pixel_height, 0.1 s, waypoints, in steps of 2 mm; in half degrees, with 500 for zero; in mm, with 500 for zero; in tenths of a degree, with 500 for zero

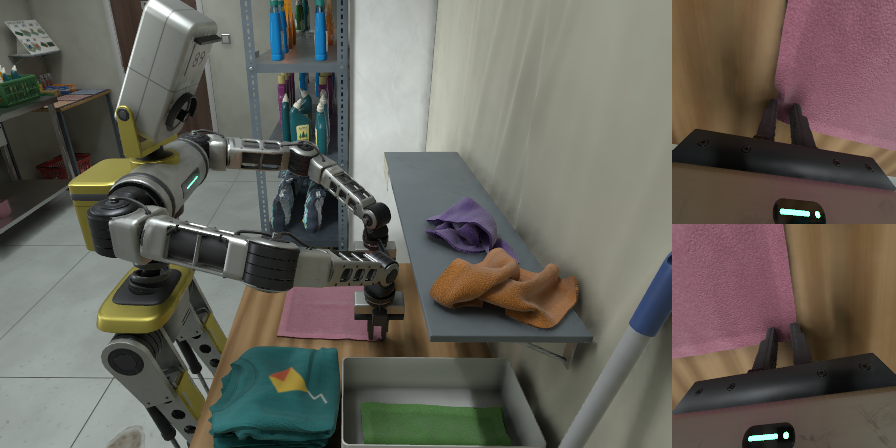R 92 712 838, 1 98 17, 100 -1 -3, 19. L 101 713 1061, 0 100 3, -100 0 2, 19. Base. Camera 1559, 0 45 89, 100 1 0

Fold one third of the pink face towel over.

R374333422501501500493 L371281422500500500493 B500500500
